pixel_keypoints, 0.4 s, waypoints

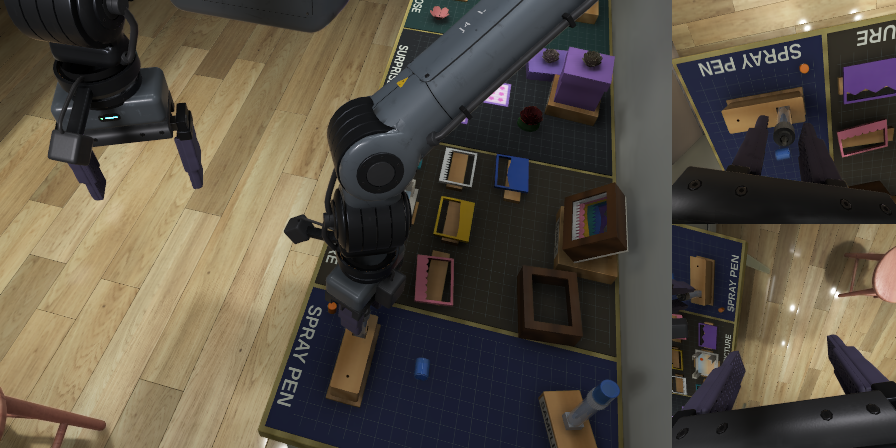R -203 -50 592, 2 61 80, -99 12 -7, 94. L 34 114 725, 0 59 81, 60 -65 48, 36. Base. Camera 752, 0 -59 -81

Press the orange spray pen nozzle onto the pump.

L529552496537603496512649496 B500500500
